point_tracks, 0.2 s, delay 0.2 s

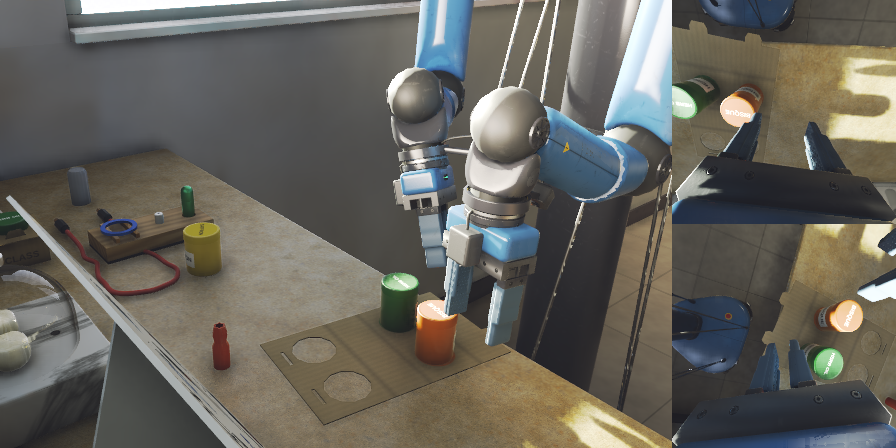R 144 45 903, 16 98 8, -41 14 -90, 18. L 160 106 740, -6 92 38, 50 36 -79, 61. Base. Camera 499, 2 -91 -42
0: (425.8, 169.9, 0.894)
1: (442.4, 253.3, 0.920)
2: (435.0, 258.3, 0.886)
10: (492.0, 218.7, 0.695)
11: (500.9, 334.1, 0.708)
12: (452.7, 300.5, 0.772)
base: (0.000, 0.000, 0.000)

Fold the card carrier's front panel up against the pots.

0: (425.4, 173.2, 0.997)
1: (446.6, 248.1, 0.962)
2: (429.1, 244.0, 0.939)
10: (450.7, 197.6, 0.750)
11: (458.0, 304.7, 0.765)
12: (416.9, 274.7, 0.829)
